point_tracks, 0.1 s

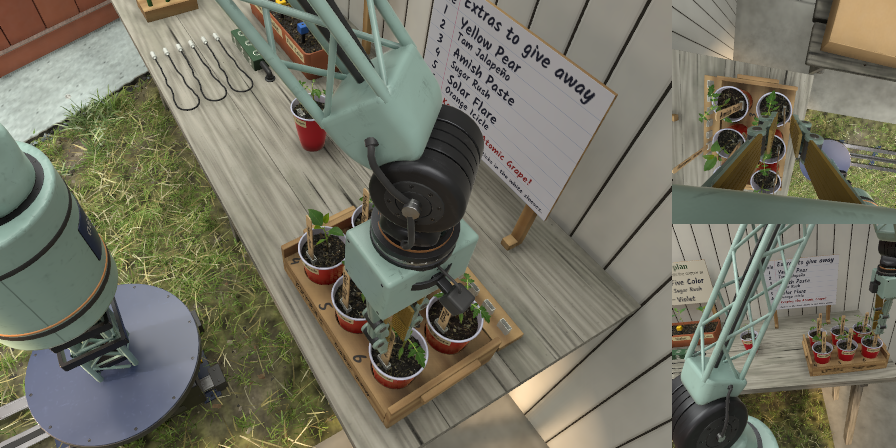R 78 152 712, -1 59 80, -85 41 -31, 26. Base. Camera 1672, 1 -59 -80
0: (399.1, 288.6, 0.615)
1: (402.9, 322.1, 0.719)
2: (376.4, 337.6, 0.705)
base: (0.000, 0.000, 0.000)

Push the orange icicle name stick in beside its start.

0: (399.9, 284.8, 0.608)
1: (403.7, 319.2, 0.711)
2: (376.9, 334.8, 0.697)
